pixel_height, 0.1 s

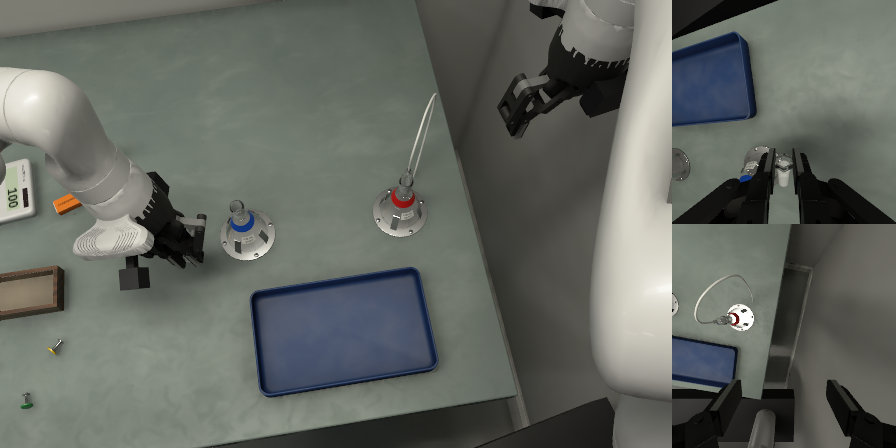R 239 603 377, 0 100 0, 94 0 34, 85. L -217 779 274, 25 96 -13, -97 25 -3, 18. Camera 886, -1 93 38, 100 1 0

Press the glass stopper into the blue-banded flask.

R552114283500500500500 L183244123488487491483
